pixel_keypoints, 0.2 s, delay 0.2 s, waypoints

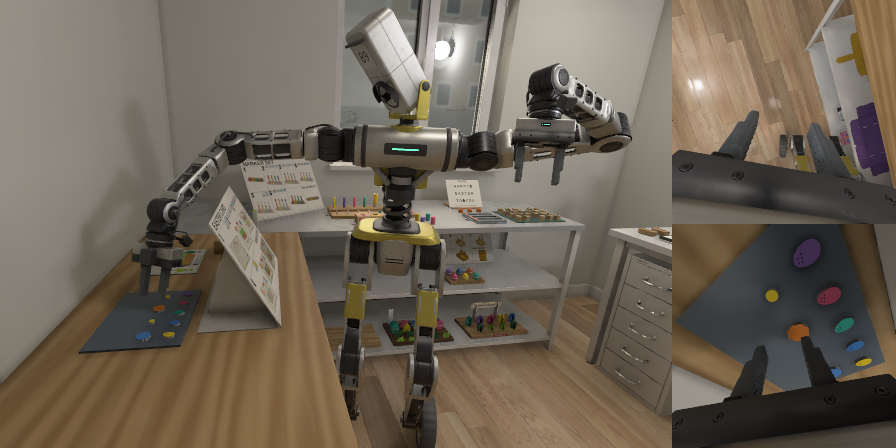R -463 174 912, -14 99 1, 97 14 -21, 41. L 425 -98 765, -14 99 -4, -95 -13 29, 60. Base. Camera 495, 4 -96 -29

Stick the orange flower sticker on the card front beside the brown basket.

R330539495313606496333612490 L705347499 B500500500
